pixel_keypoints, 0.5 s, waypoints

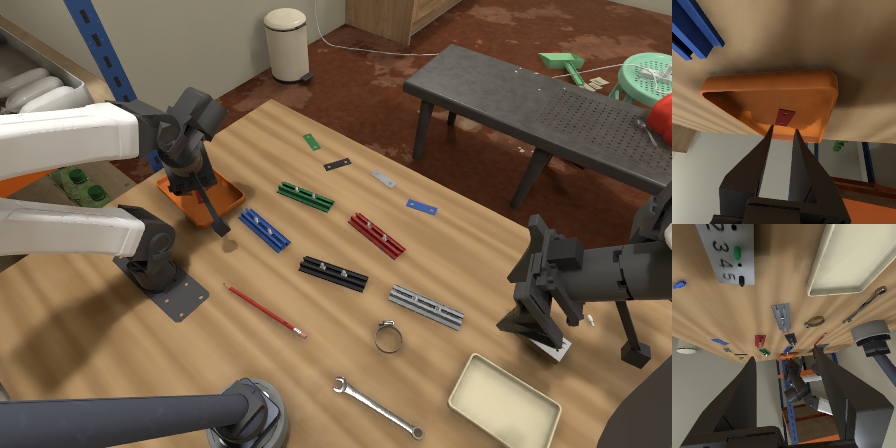R 238 106 520, -64 19 74, -43 72 -55, 75. L -273 -68 760, -27 1 96, -91 33 -26, 27. Camera 583, -1 -62 -78

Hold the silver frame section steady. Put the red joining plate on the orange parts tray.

R777610500679574500667661500 L348407382329435392381410410
